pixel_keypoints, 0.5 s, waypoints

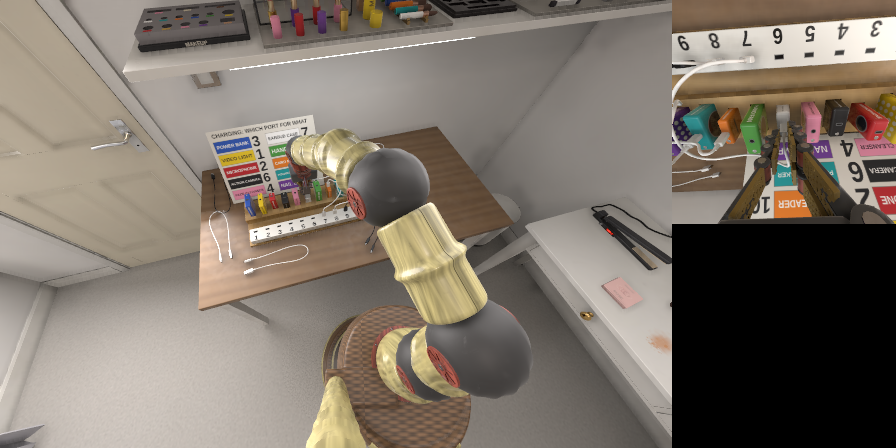R -124 -147 920, -7 24 97, -97 22 -13, 11. Base. Camera 826, 0 -51 -86

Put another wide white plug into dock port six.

R467425500475443501463447498 B500500500
